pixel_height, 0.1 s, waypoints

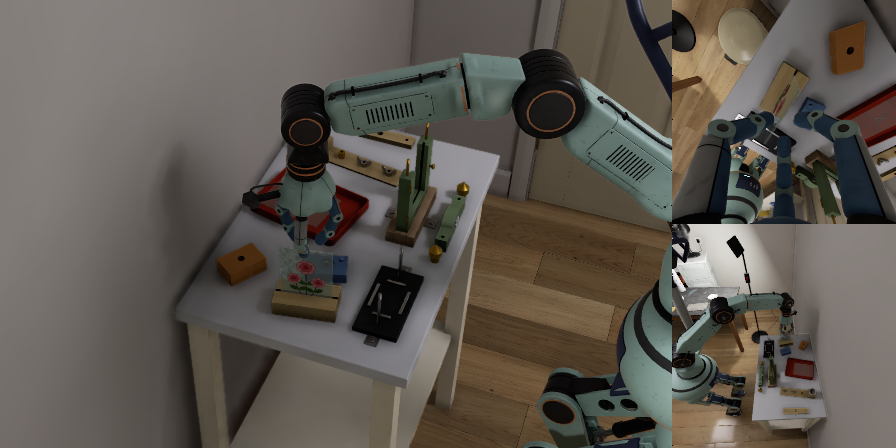R -30 1162 1220, 0 100 0, 17 0 99, 28, tips 0 -22 147, 19 11 146, -19 11 146. Base. Camera 1315, 1 68 74, 100 -1 0

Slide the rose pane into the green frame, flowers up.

R305246140500499501499t500501500i500500500m500500500 B500500500
